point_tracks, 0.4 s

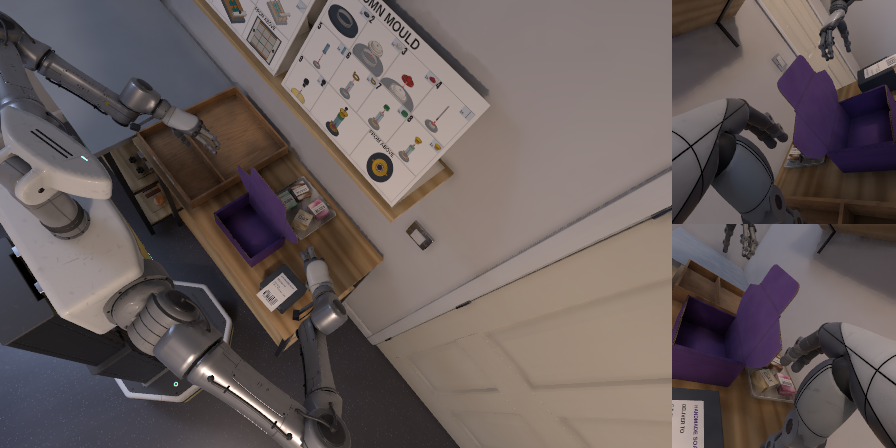R -89 145 1266, -22 5 97, -11 -99 2, 91, tips 10 -1 134, 26 104 136, 6 106 135, -11 43 71. L -443 -253 1316, 17 45 88, -95 -17 27, 90, tips 10 1 134, 26 -104 136, 6 -106 135, -11 -43 71. Base. Camera 1400, 19 -40 -90
0: (313.1, 271.9, 1.149)
1: (308.5, 286.7, 1.265)
2: (304.8, 251.7, 1.267)
3: (0.010, -0.001, 0.134)
4: (0.026, 0.104, 0.136)
5: (0.006, 0.106, 0.135)
6: (-0.011, 0.043, 0.071)
10: (180.9, 120.8, 1.211)
11: (185.2, 143.6, 1.331)
12: (214.0, 147.5, 1.301)
13: (0.010, 0.001, 0.134)
14: (0.026, -0.104, 0.136)
15: (0.006, -0.106, 0.135)
16: (-0.011, -0.043, 0.071)
base: (0.000, 0.000, 0.000)

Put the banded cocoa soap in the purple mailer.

0: (327.3, 257.1, 1.178)
1: (323.7, 272.2, 1.292)
2: (314.0, 245.1, 1.295)
3: (0.012, 0.008, 0.134)
4: (0.026, 0.094, 0.136)
5: (0.006, 0.094, 0.135)
6: (-0.010, 0.043, 0.072)
10: (211.4, 119.3, 1.271)
11: (214.1, 138.0, 1.393)
12: (238.6, 143.3, 1.369)
13: (0.010, -0.012, 0.134)
14: (0.026, -0.098, 0.136)
15: (0.006, -0.098, 0.135)
16: (-0.011, -0.043, 0.070)
